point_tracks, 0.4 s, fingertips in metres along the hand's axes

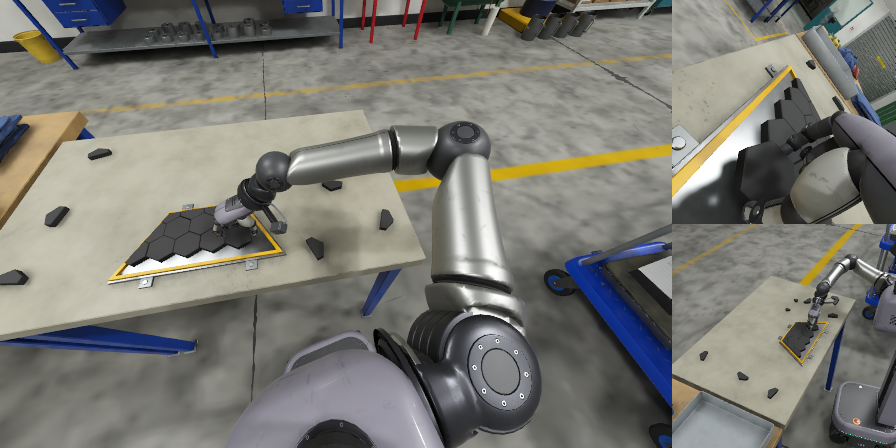R -223 22 508, -16 55 82, -97 6 -23, 34, tips 13 7 104, 12 69 105, 6 38 53, -8 36 47. Base. Head -21 58. Camera 473, 0 -53 -85
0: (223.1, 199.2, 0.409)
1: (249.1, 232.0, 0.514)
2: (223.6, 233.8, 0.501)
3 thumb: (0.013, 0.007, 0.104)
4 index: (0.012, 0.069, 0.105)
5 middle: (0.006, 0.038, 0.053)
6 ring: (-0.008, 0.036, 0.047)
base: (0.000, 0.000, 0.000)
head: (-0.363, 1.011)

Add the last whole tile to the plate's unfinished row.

0: (222.6, 198.3, 0.413)
1: (249.4, 230.8, 0.518)
2: (222.3, 232.7, 0.505)
3 thumb: (0.013, 0.004, 0.104)
4 index: (0.012, 0.073, 0.105)
head: (-0.362, 1.009)
